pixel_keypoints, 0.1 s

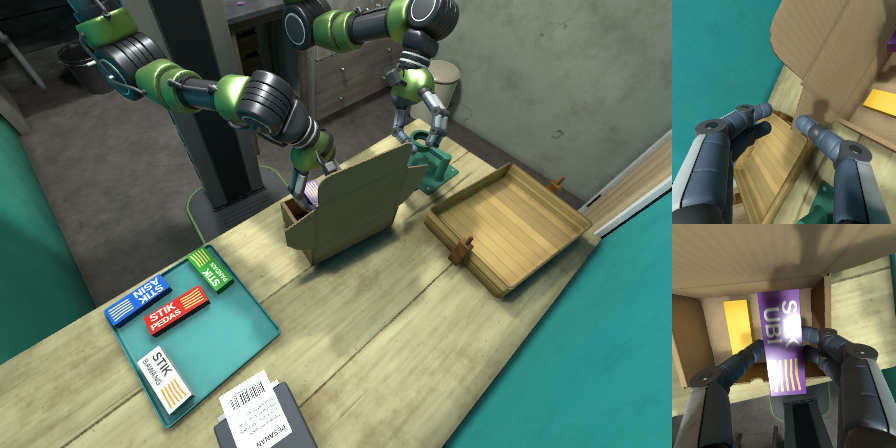R -35 -53 666, 7 74 67, -85 40 -35, 36, tips 0 -27 145, 12 26 147, -12 26 146. L 170 -160 611, 17 98 -7, -68 17 71, 26, tips 0 22 146, 12 -21 146, -12 -21 146. Base. Camera 1413, 5 -57 -82

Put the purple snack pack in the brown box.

R482383508496453503480463511t500510498i500492498m500494499 L573292500574385503596371496t500500500i500500500m500500500
